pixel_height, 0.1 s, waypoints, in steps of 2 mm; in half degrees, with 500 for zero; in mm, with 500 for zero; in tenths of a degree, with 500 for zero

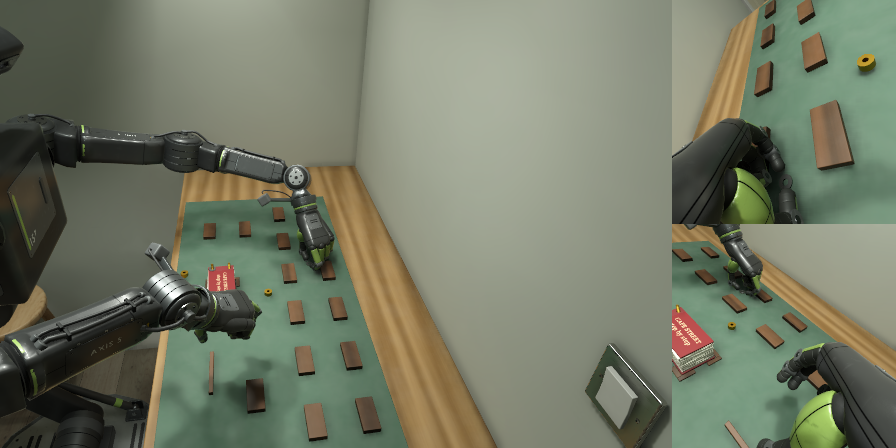R -166 637 639, -20 94 28, 80 0 59, 60, tips 15 9 124, 24 84 125, 6 85 125, -10 40 66, -21 39 59. L -23 758 996, 0 100 0, -52 0 86, 9, tips 18 -30 106, 18 -64 108, 6 -43 74, -10 -40 66, -21 -39 59. Base. Camera 1587, 3 53 84, 100 -6 0

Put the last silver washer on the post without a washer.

R223326475498501500499t500501500i500499500m500499500r500500499l500500500 L309265413500500499499t500500501m500500499r500500499l500500500 B499500500
